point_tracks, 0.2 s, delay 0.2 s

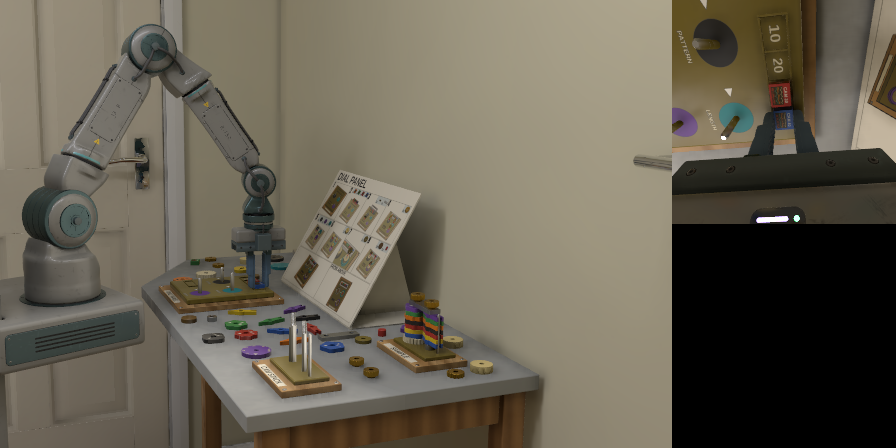R -171 127 1956, -2 99 17, 92 -5 38, 21. Base. Camera 513, 1 -98 -18
0: (257.5, 226.9, 1.935)
1: (248.6, 281.2, 1.948)
2: (266.3, 279.8, 1.963)
base: (0.000, 0.000, 0.000)

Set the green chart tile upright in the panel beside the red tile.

0: (257.2, 221.8, 1.936)
1: (245.0, 276.4, 1.946)
2: (269.3, 274.6, 1.967)
